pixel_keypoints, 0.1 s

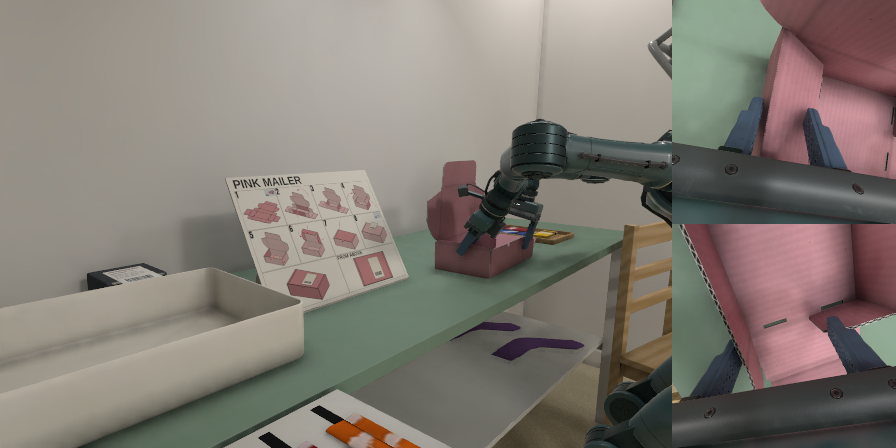R 499 44 1350, -20 95 24, -72 -31 62, 83. L 337 60 1214, -33 73 59, 65 -28 71, 42. Base. Camera 331, 0 -99 -17

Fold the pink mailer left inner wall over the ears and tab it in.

R683465502688533503656517499 L652486506632534500623543503 B500500500
